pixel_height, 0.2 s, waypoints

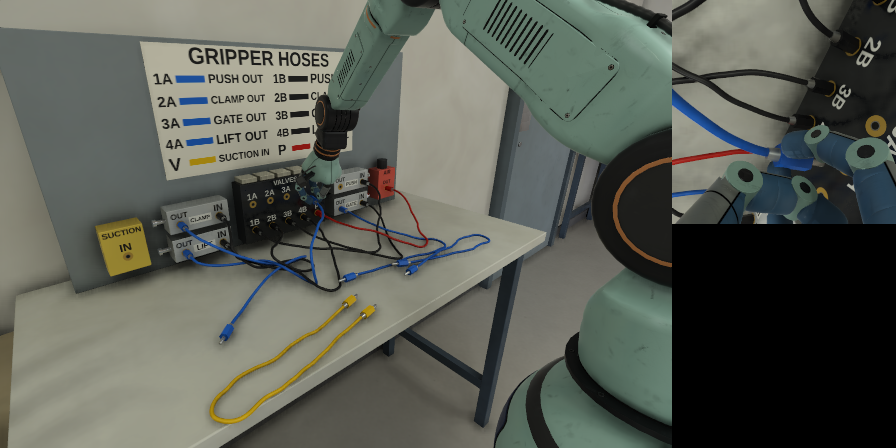R -60 285 869, -24 89 38, -46 -45 76, 20, tips 0 28 100, 9 2 141, -16 5 145. Base. Camera 413, 0 37 93, 100 1 0

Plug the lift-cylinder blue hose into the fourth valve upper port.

R304201119501494501485t500500500i488500494m514497494 B500500500
